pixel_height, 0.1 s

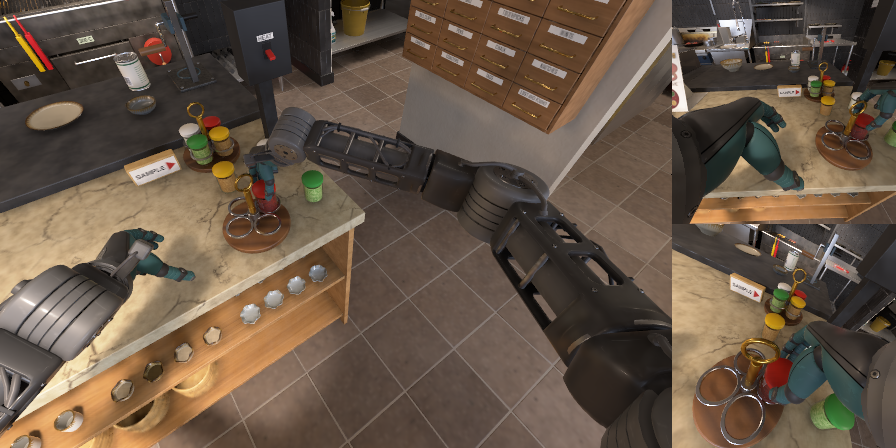R -173 521 526, -17 98 -10, -50 0 86, 49, tips 15 14 124, 23 77 125, 6 78 125, -10 42 56. L -284 453 286, 30 85 43, 76 5 -65, 84, tips 15 3 125, 23 -96 125, 7 -96 125, -10 -40 66. Head -41 52. Camera 626, 0 78 62, 100 0 0

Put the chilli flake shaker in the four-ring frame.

R263190092500500500485t500518497i499491499m500491498r500501500 L169257173500500500501t500500500i500500500m500500500r500500500
